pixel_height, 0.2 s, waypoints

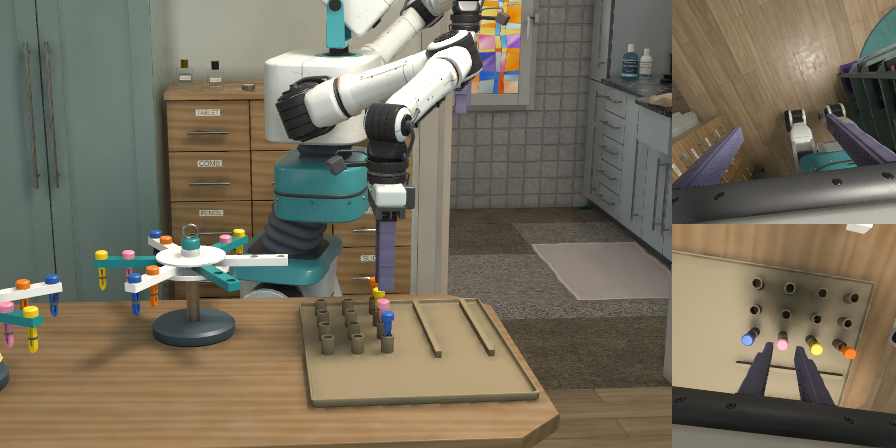R 78 514 1598, -1 100 0, -7 0 100, 33. L 289 328 2317, 0 100 0, -20 0 -98, 128. Base. Camera 620, 0 25 97, 100 0 0

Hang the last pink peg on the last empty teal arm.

R382287093499499499500 B500500500
